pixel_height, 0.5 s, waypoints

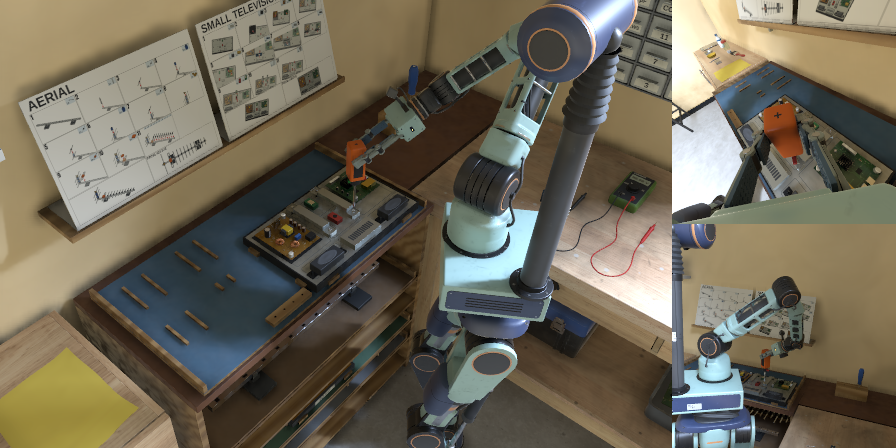R 70 1055 1416, -79 56 -27, -33 -1 95, 41. Base. Camera 1299, 1 68 74, 100 -1 0

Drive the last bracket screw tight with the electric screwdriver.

R355158230500500500489
